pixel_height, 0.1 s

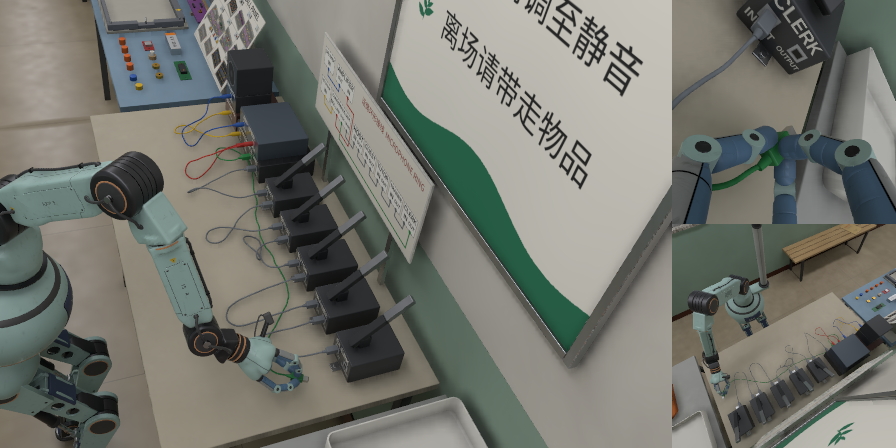R 78 1294 863, 82 57 5, 34 -41 -85, 7, tips 0 -15 145, 3 2 140, -13 8 145. Base. Camera 1358, 9 69 72, 99 -13 0

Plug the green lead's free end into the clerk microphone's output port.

R306371061501474500493t499513493i498499499m514482488 B500500500
